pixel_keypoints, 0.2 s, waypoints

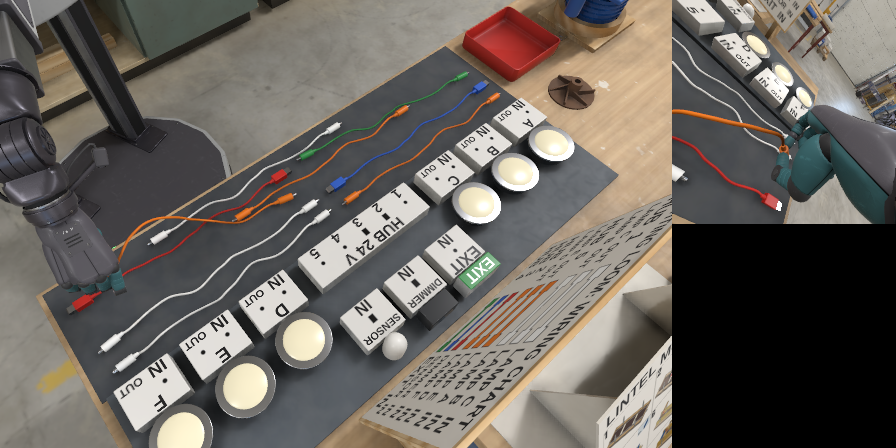R -348 83 727, -15 50 85, 62 72 -32, 0, tips 17 37 104, 19 58 103, 7 32 70, -8 28 67, -17 29 62. Base. Camera 769, 1 -49 -87

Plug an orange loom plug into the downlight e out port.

R259542480290574494297590494t502517489i504484489m500500500r500500497l502501502 B500500500
